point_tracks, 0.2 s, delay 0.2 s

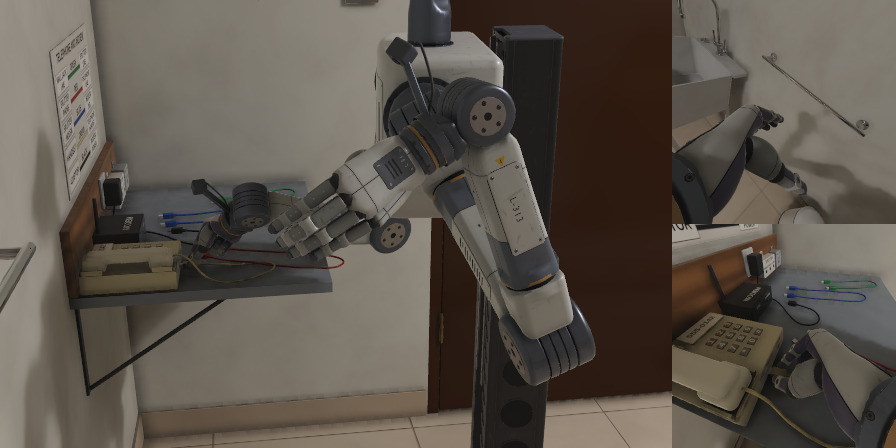R -298 76 1781, -57 79 22, -12 -35 93, 2, tips 16 34 124, 17 57 126, 6 45 63, -10 43 56, -22 42 51. L -35 -16 986, -71 41 57, 43 -40 81, 96, tips 15 12 123, 21 -106 124, 4 -106 125, -13 -107 122, -28 -104 102. Base. Camera 1499, -2 -94 -35
0: (222.2, 213.4, 1.755)
1: (190.7, 261.6, 1.771)
2: (191.0, 257.4, 1.792)
3: (0.016, 0.034, 0.124)
4: (0.017, 0.057, 0.126)
5: (0.006, 0.045, 0.063)
6: (-0.010, 0.043, 0.056)
7: (-0.022, 0.042, 0.051)
10: (381.7, 161.2, 0.917)
11: (326.5, 190.1, 1.033)
12: (280.2, 229.1, 0.939)
13: (0.015, 0.012, 0.123)
14: (0.021, -0.106, 0.124)
15: (0.004, -0.106, 0.125)
16: (-0.013, -0.107, 0.122)
17: (-0.028, -0.104, 0.102)
base: (0.000, 0.000, 0.000)

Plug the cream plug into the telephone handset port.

0: (219.7, 214.8, 1.750)
1: (188.0, 262.4, 1.769)
2: (188.7, 258.6, 1.788)
3: (0.020, 0.057, 0.115)
4: (0.021, 0.033, 0.115)
5: (0.006, 0.045, 0.064)
6: (-0.010, 0.044, 0.056)
7: (-0.021, 0.041, 0.052)
10: (380.7, 161.4, 0.917)
11: (325.5, 190.3, 1.033)
12: (279.2, 229.4, 0.939)
